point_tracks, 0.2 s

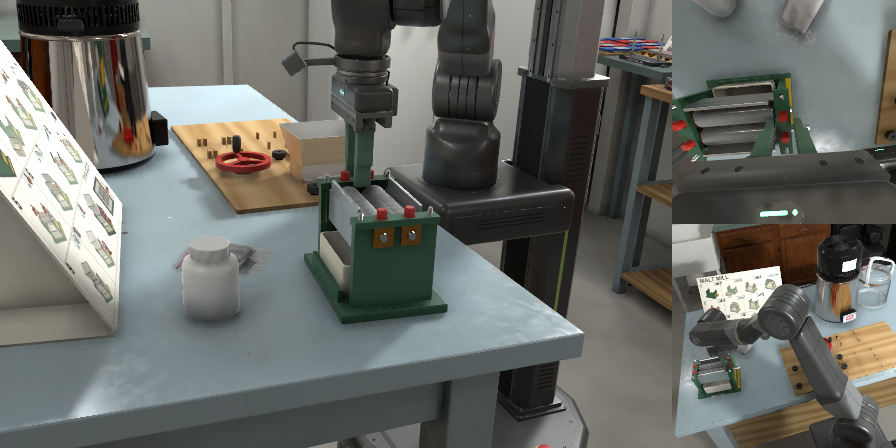R 28 -66 991, -3 93 36, -28 -36 89, 27. Base. Camera 1256, 3 -93 -36
0: (360.3, 80.0, 0.947)
1: (362.2, 177.7, 0.970)
2: (351.3, 166.9, 1.012)
base: (0.000, 0.000, 0.000)

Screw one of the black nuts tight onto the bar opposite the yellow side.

0: (360.3, 67.6, 0.942)
1: (362.3, 166.1, 0.965)
2: (351.2, 155.8, 1.007)
